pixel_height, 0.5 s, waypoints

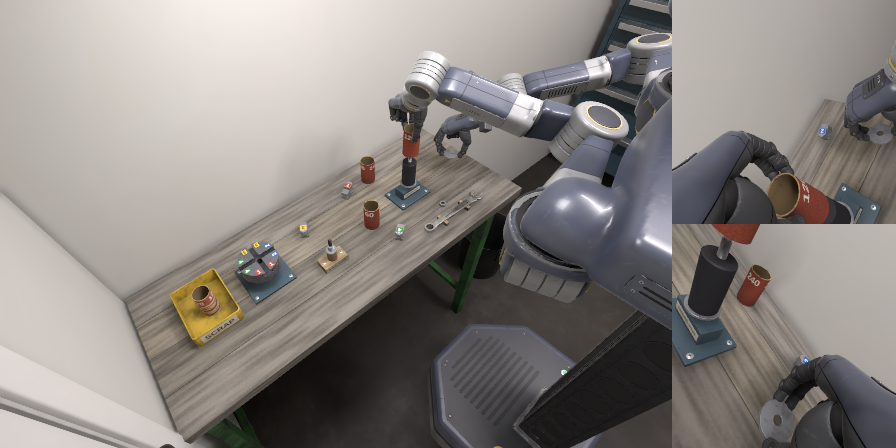R 274 736 874, 0 100 0, -89 0 46, 35, tips 15 21 124, 24 71 125, 6 71 125, -10 43 56, -22 42 51. L 135 576 772, 0 100 0, 15 0 -99, 35, tips 15 -20 124, 23 -71 126, 6 -70 125, -10 -43 56, -22 -41 51. Base. Camera 800, -7 76 64, 100 9 0

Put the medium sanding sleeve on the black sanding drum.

R450151064500500500485t501515497i499491498m500495499r500500500l501499501 L409148169502500500485t501488498i499506499m500504499r500501500l500500500 B500500500
